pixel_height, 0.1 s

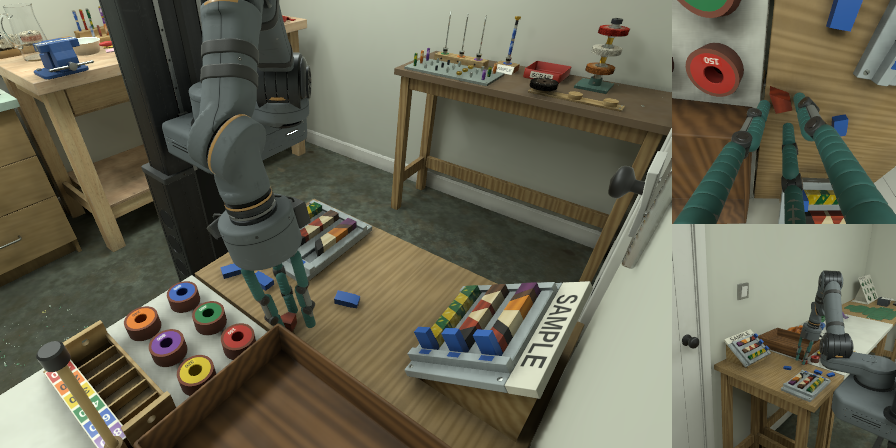R -73 505 438, 20 98 -5, -21 9 97, 38. Base. Camera 531, -1 59 80, 100 1 0

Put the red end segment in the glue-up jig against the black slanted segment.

R292316027500500500485 B500500500
